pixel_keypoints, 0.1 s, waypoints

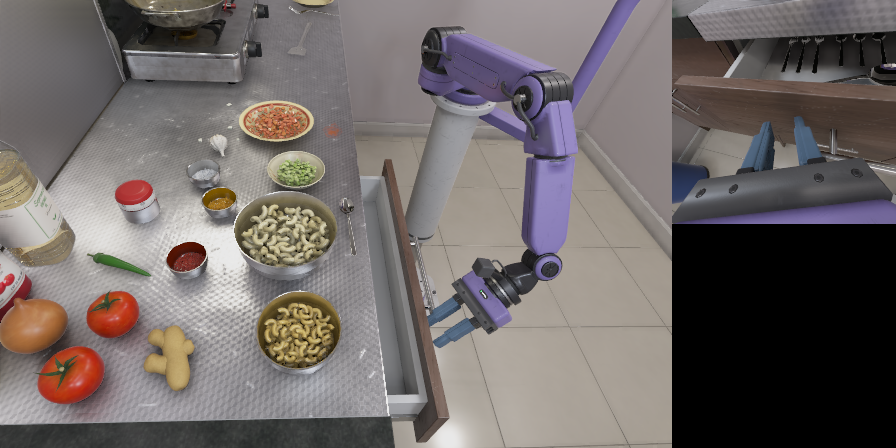R 178 193 669, -79 59 18, -38 -69 62, 30. Camera 669, 6 -68 -73

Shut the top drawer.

R611602494563679492549638497
